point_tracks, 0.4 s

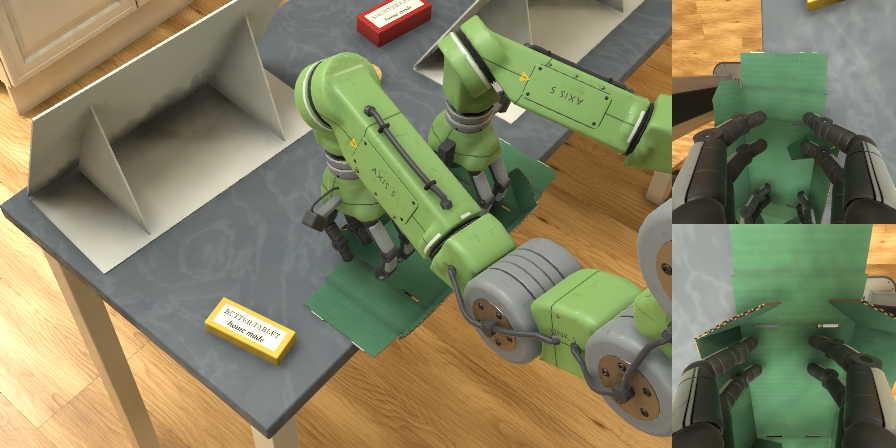R 172 -42 1299, 2 63 78, 75 50 -43, 55, tips 19 -36 146, 18 35 146, -18 36 147, -18 -35 147. L 47 37 1186, 18 72 67, -73 -36 58, 40, tips 18 28 147, 18 -28 147, -18 -28 146, -18 28 147. Base. Camera 1008, -3 -63 -78
0: (465.2, 133.0, 1.206)
1: (436.4, 180.3, 1.315)
2: (479.9, 206.7, 1.283)
3: (0.019, -0.036, 0.146)
4: (0.018, 0.035, 0.146)
5: (-0.018, 0.036, 0.147)
6: (-0.018, -0.035, 0.147)
10: (356.5, 181.8, 1.105)
11: (354.2, 243.1, 1.204)
12: (389.5, 261.1, 1.169)
13: (0.018, 0.028, 0.147)
14: (0.018, -0.028, 0.147)
15: (-0.018, -0.028, 0.146)
16: (-0.018, 0.028, 0.147)
base: (0.000, 0.000, 0.000)

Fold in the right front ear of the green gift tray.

0: (466.3, 137.9, 1.211)
1: (436.9, 184.2, 1.321)
2: (481.9, 211.5, 1.287)
3: (0.019, -0.037, 0.147)
4: (0.018, 0.038, 0.147)
5: (-0.018, 0.037, 0.147)
6: (-0.018, -0.038, 0.148)
10: (389.0, 219.7, 1.054)
11: (370.8, 269.7, 1.160)
12: (408.6, 294.7, 1.132)
14: (0.018, -0.028, 0.146)
